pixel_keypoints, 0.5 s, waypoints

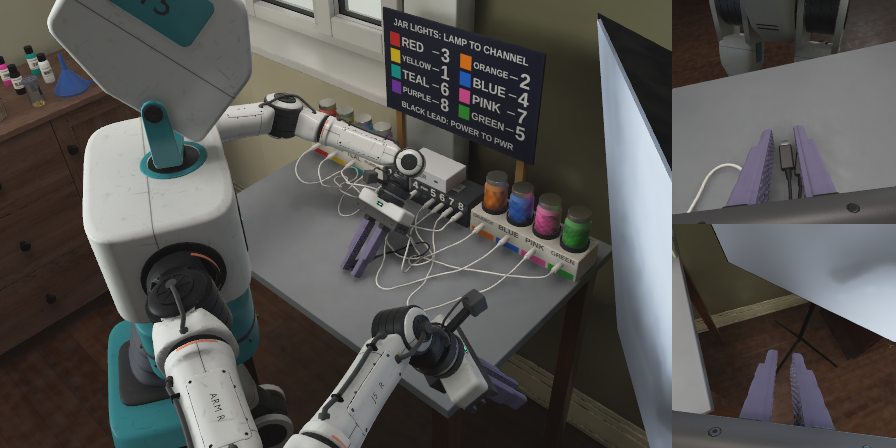R 260 250 1012, 69 44 58, 27 59 -76, 17. L 35 95 1482, -48 87 11, -64 -43 64, 25. Base. Camera 1801, -9 -78 -62

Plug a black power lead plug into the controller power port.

R627711500 L550485506517550506530563507 B500500500
